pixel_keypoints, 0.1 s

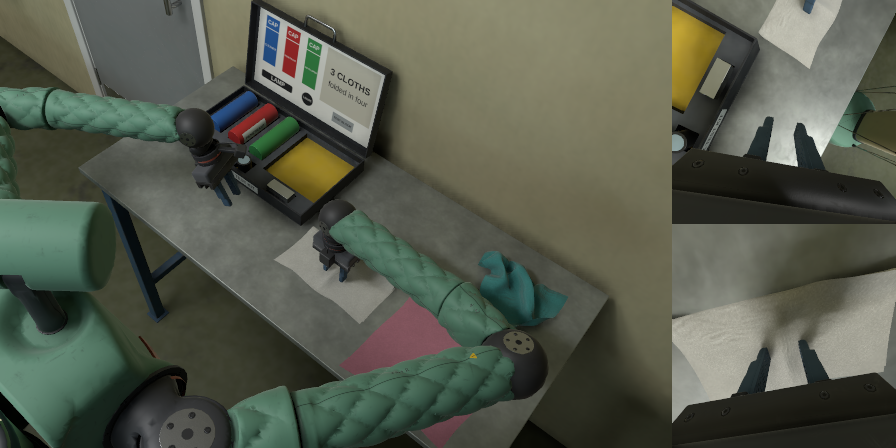R -2 116 1557, -4 61 79, 76 53 -37, 40. L -256 -69 1539, 28 70 66, -42 71 -57, 30. Base. Camera 1317, 3 -61 -79

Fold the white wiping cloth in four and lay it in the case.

R500527501490560500506579502 L375401500 B500500500
